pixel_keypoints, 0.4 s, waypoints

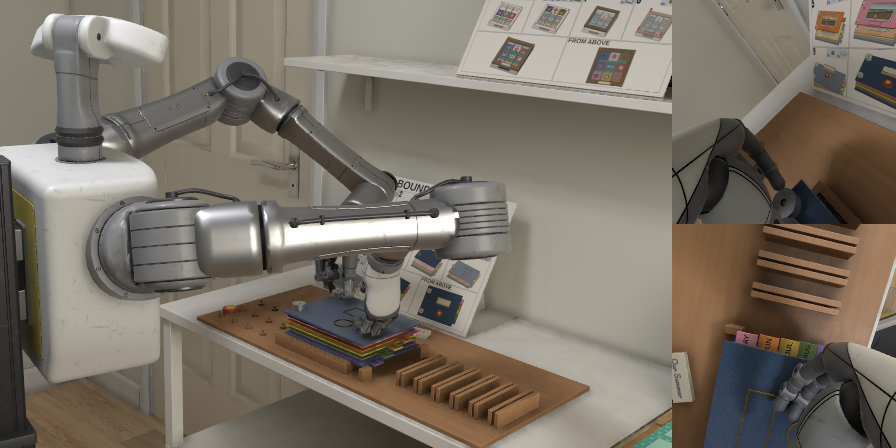R 61 148 1689, -33 20 92, 13 98 -17, 39, tips 14 23 134, 25 78 136, 7 78 135, -11 79 131. L 3 143 1835, -3 97 26, 51 24 -82, 18, tips 16 -27 122, 17 -73 124, 7 -49 68, -11 -47 60. Base. Camera 697, 3 -97 -26

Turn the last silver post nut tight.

R556611501528594501533651501t500500500i500500500m501523501r500500500 L503520500508605507494604492t500500500i500500500m500502511r500503509 B500500500
